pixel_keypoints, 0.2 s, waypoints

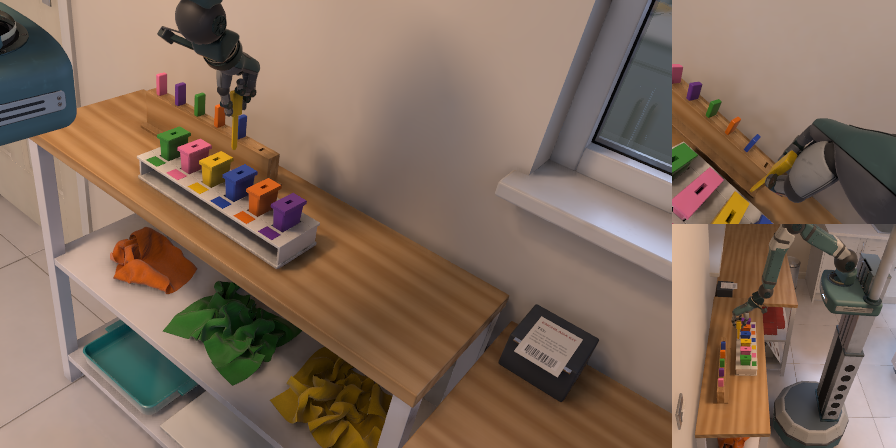R -186 -219 1179, -16 74 65, 58 -46 67, 9, tips 18 31 124, 15 65 125, 7 45 63. Camera 737, 15 -80 -58

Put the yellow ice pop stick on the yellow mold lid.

R398234502394326504401319499t500509498i501491498m500500501
